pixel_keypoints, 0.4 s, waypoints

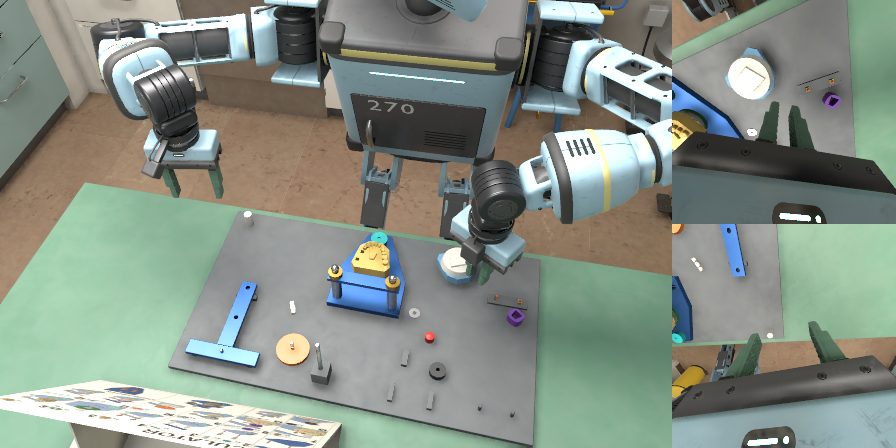R -243 -60 1049, 5 64 77, -100 -2 8, 67. L 245 85 1035, 4 64 77, 69 54 -48, 15. Base. Camera 1843, -5 -64 -77

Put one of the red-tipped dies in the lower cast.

R344371500385448500337447500 L673525504671595505653582502 B500500500
